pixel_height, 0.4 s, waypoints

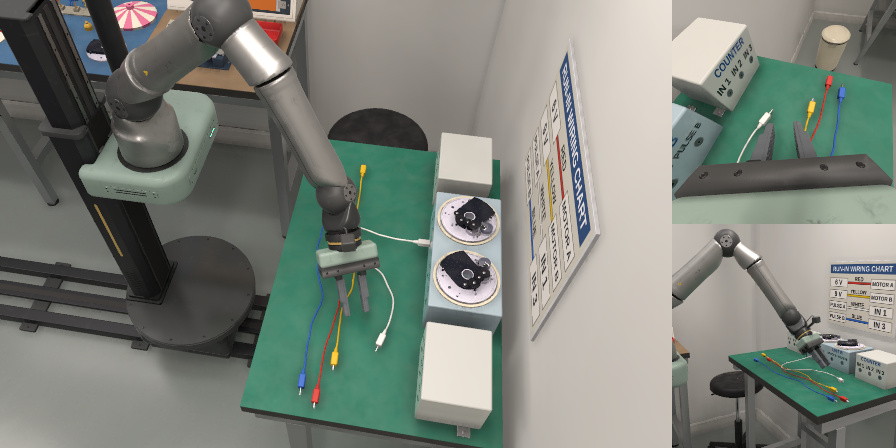R 42 968 542, 17 72 -67, -97 0 -24, 27. Camera 1042, 0 79 61, 100 0 0

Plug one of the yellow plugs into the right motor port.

R336335047500543500500
